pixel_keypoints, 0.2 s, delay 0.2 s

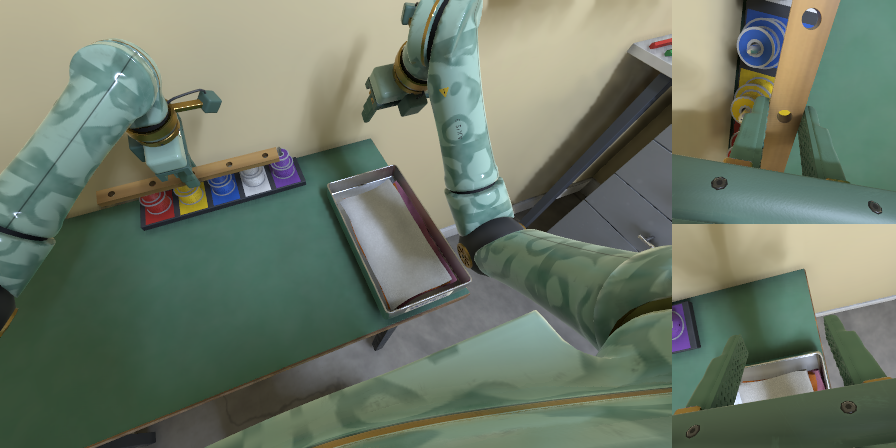R 92 -212 556, -17 7 98, 94 -29 18, 65. L -264 -91 541, -6 37 93, 34 88 -33, 25. Base. Head -20 57. Camera 524, 0 -54 -84

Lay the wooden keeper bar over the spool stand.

L324355504357428511355414495 B500500500 E500500
